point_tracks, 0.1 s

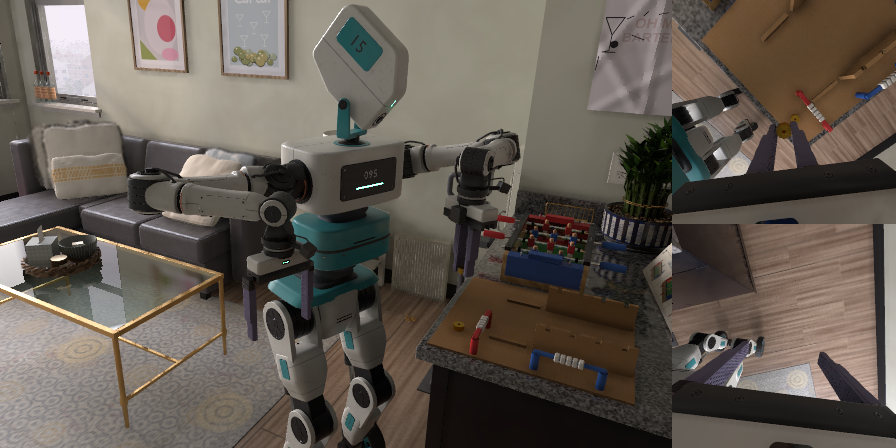R -120 214 1109, -2 94 34, -76 20 -62, 128. L 304 106 1221, -2 95 33, 47 30 -83, 25. Base. Camera 655, 2 -94 -34
0: (278.5, 271.4, 1.068)
1: (306.6, 311.3, 1.154)
2: (249.8, 333.4, 1.063)
10: (468.1, 219.9, 1.182)
11: (469.2, 271.2, 1.202)
12: (456.2, 264.2, 1.240)
base: (0.000, 0.000, 0.000)

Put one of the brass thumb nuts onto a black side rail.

0: (278.6, 271.3, 1.068)
1: (306.6, 311.3, 1.154)
2: (249.8, 333.3, 1.063)
10: (476.0, 211.6, 1.222)
11: (473.8, 259.3, 1.254)
12: (467.4, 256.5, 1.270)
